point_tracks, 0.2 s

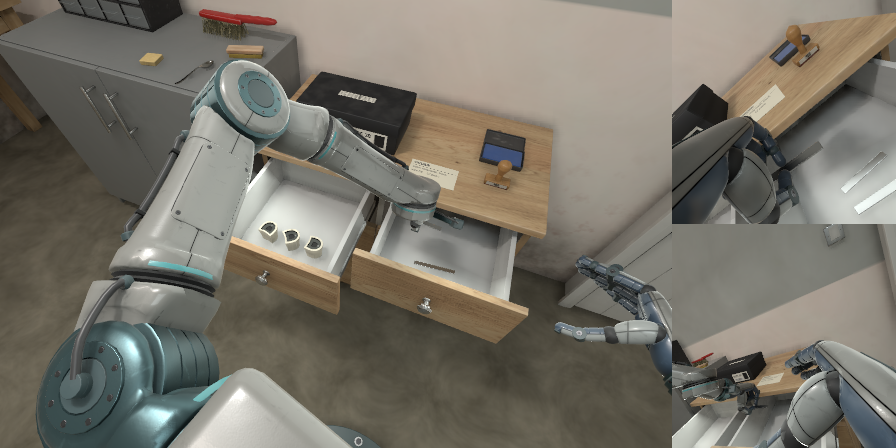R 355 104 506, -74 -19 65, 50 -80 34, 93, tips 15 -10 122, 21 103 119, 4 105 123, -13 105 119, -28 101 98. L 195 -4 819, 0 60 80, -39 73 -56, 0, tips 18 -37 104, 19 -57 104, 7 -32 73, -8 -29 66, -17 -31 59. Camera 816, 0 -60 -80
0: (690.1, 324.0, 0.428)
1: (565.1, 327.8, 0.487)
2: (585.1, 261.3, 0.525)
3: (0.015, -0.010, 0.122)
4: (0.021, 0.103, 0.119)
5: (0.004, 0.105, 0.123)
6: (-0.013, 0.105, 0.119)
7: (-0.028, 0.101, 0.098)
10: (427.6, 186.8, 0.724)
11: (415.6, 224.4, 0.814)
12: (417.8, 218.3, 0.825)
13: (0.018, -0.037, 0.104)
14: (0.019, -0.057, 0.104)
15: (0.007, -0.032, 0.073)
16: (-0.008, -0.029, 0.066)
17: (-0.017, -0.031, 0.059)

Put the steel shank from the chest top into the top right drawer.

0: (689.7, 323.6, 0.429)
1: (564.8, 327.6, 0.487)
2: (584.8, 261.1, 0.526)
10: (423.6, 202.0, 0.760)
11: (412.6, 236.5, 0.850)
12: (414.7, 230.4, 0.861)
13: (0.018, -0.040, 0.102)
14: (0.020, -0.053, 0.102)
15: (0.006, -0.032, 0.073)
16: (-0.008, -0.029, 0.065)
17: (-0.016, -0.031, 0.060)
